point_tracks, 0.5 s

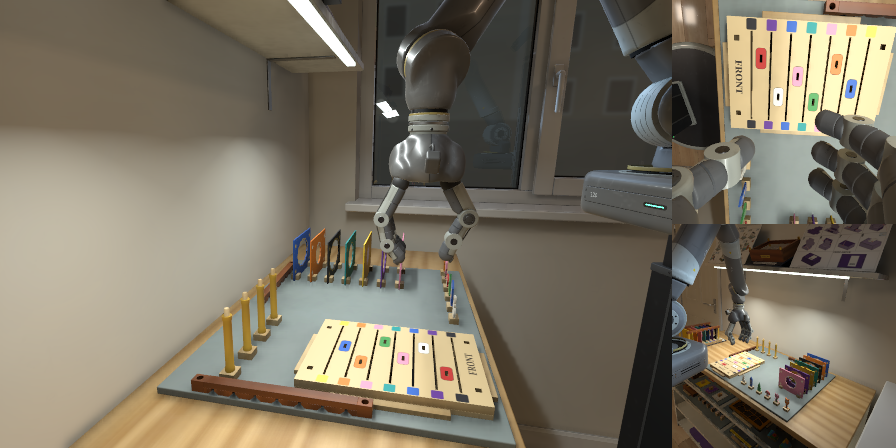R 138 36 591, -1 98 21, -98 -5 20, 51, tips 0 -39 176, 30 36 178, 0 36 178, -30 36 178. Base. Camera 361, 1 -98 -21
0: (425.1, 169.7, 0.566)
1: (444.0, 246.5, 0.584)
2: (398.5, 243.9, 0.598)
3: (0.000, -0.039, 0.176)
4: (0.030, 0.036, 0.178)
5: (0.000, 0.036, 0.178)
6: (-0.030, 0.036, 0.178)
base: (0.000, 0.000, 0.000)

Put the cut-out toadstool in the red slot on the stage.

0: (442.1, 191.7, 0.678)
1: (454.8, 255.4, 0.697)
2: (421.6, 253.4, 0.709)
3: (0.000, -0.030, 0.174)
4: (0.030, 0.032, 0.178)
5: (0.000, 0.032, 0.178)
6: (-0.030, 0.032, 0.178)
